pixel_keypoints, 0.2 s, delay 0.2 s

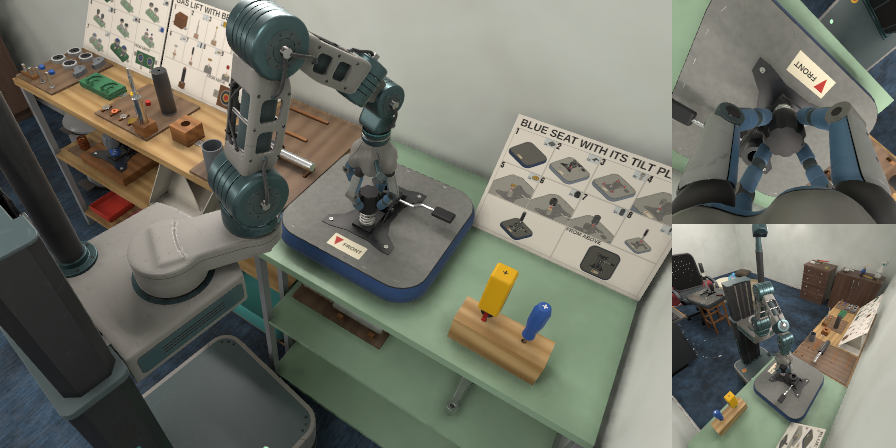R 77 -66 1120, -3 70 72, -75 -49 45, 52, tips 0 -35 158, 36 0 158, 0 36 158, -36 0 158. Base. Camera 921, 2 -69 -72

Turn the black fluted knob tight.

R537394501533468498531444503t500516493i476500490m500476490r523500490 B500500500
